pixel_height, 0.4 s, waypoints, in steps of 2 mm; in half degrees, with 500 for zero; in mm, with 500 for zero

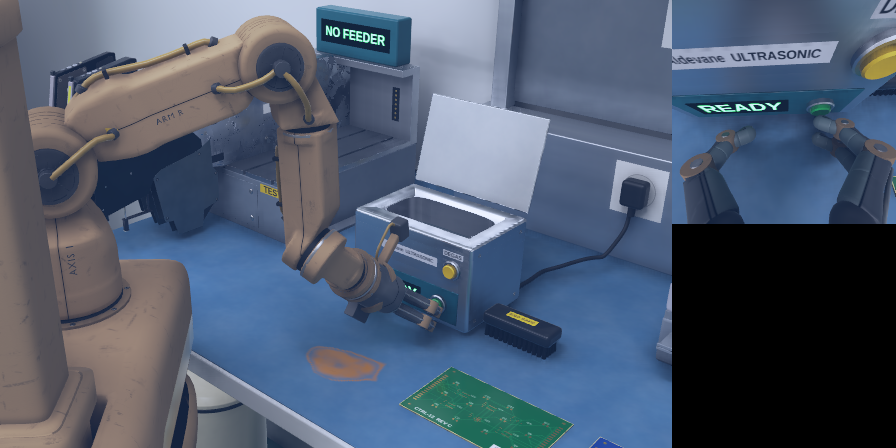R 94 534 926, 51 65 57, 74 0 -67, 53, tips 0 -34 112, 10 34 113, -10 33 112. Camera 1436, 0 41 91, 100 0 0

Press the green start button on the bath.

R409306451500500500501t500500500i500500500m500500501
